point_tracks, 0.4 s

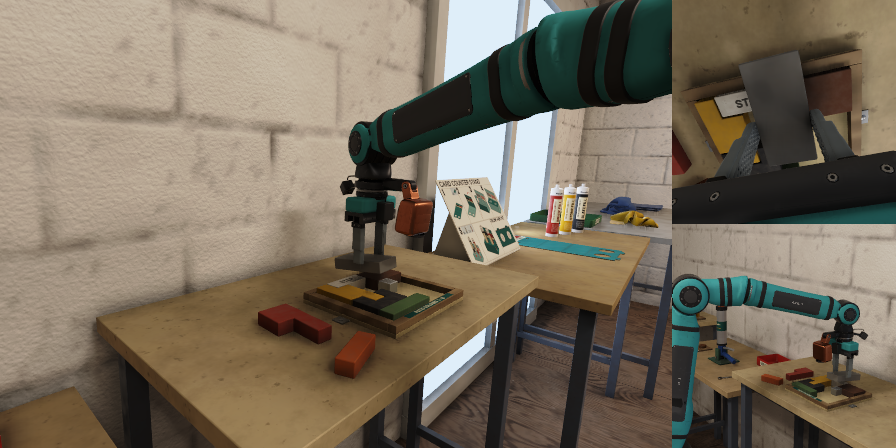R 68 63 794, -3 98 18, 67 -11 74, 59. Camera 1132, 3 -98 -17
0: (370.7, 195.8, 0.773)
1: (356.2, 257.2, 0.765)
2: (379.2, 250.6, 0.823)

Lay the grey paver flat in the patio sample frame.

0: (419.4, 199.6, 0.759)
1: (406.3, 261.7, 0.755)
2: (424.2, 255.6, 0.806)
